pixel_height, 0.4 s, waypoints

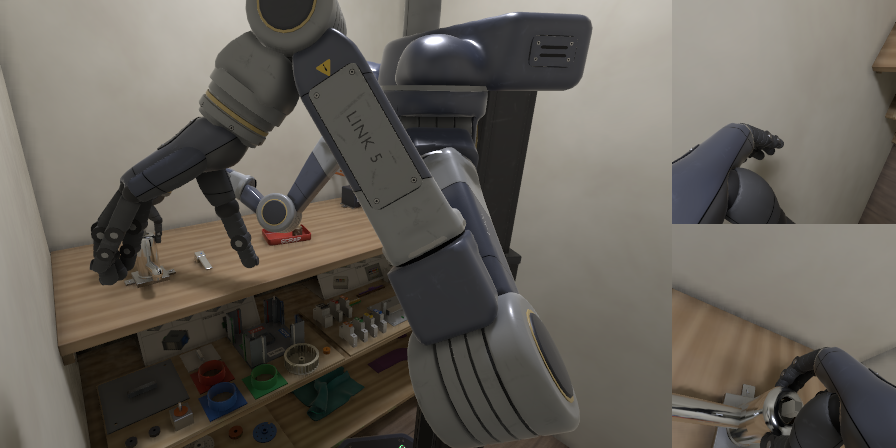R -496 367 904, 0 100 2, -96 1 -28, 46, tips 15 12 124, 23 73 125, 7 74 125, -10 43 56, -22 42 51. L -143 155 332, 0 100 0, 99 0 12, 96, tips 15 12 123, 21 -106 124, 4 -106 125, -13 -107 122, -28 -104 102. Base. Camera 480, 0 33 94, 100 -1 0

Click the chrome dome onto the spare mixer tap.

R142237118500500500485t504541488i498482495m499481493r500499500l500500500 L187257326500500500500 B500500500
